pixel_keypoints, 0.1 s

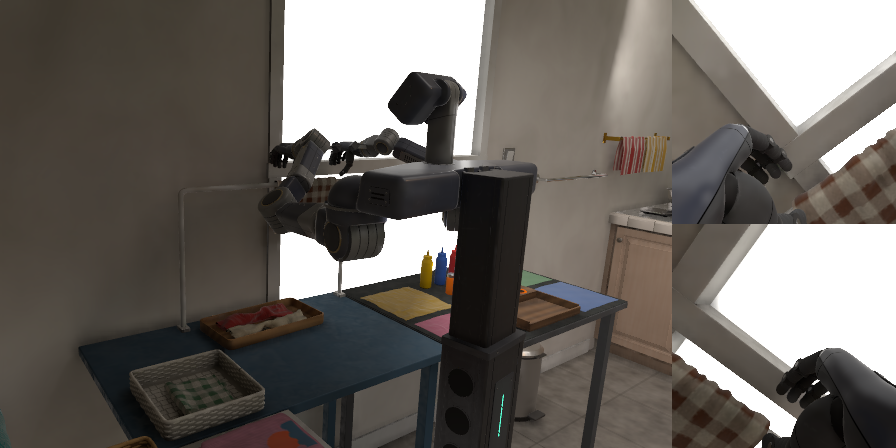R 5 -198 1877, -41 69 59, -52 -71 47, 41, tips 14 19 124, 21 75 126, 4 75 125, -13 75 122, -28 77 110. L -163 -175 1754, -34 68 65, 41 73 -55, 41, tips 15 -19 124, 22 -75 126, 4 -75 125, -12 -76 122, -27 -78 109. Base. Camera 706, 4 -98 -22

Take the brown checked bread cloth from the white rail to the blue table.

R515374499504421501497407498t500500500i500499500m500500500r500500500l500500500 L460376499453430498445408501t500500500i500500500m500500500r500501500l500500500 B500500500
